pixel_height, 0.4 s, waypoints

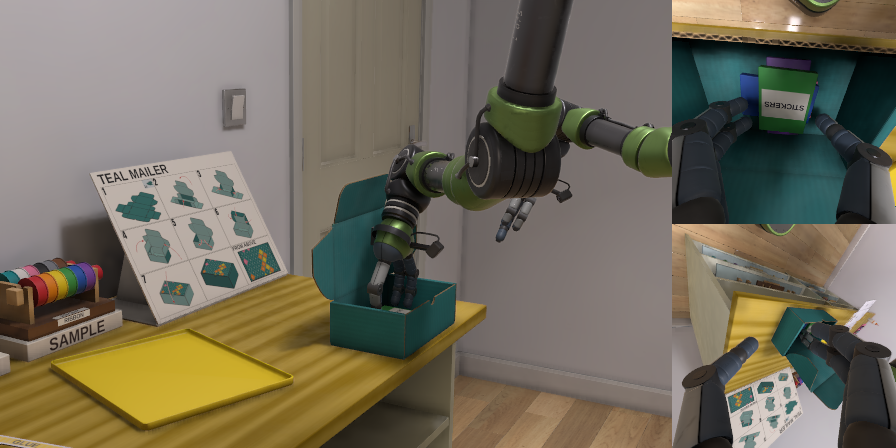R 329 323 1576, -46 74 -50, 8 -52 -85, 58, tips 0 -38 146, 12 37 147, -12 37 147. L 95 422 1386, -5 100 6, -52 3 -86, 73, tips 0 44 145, 12 -47 147, -12 -44 147. Base. Camera 478, 0 20 98, 100 -1 0

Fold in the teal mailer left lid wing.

R495235144512494497486t500508499i500493500m500493500 L388277112514515502501t500501500i500503500m500499500 B500500500
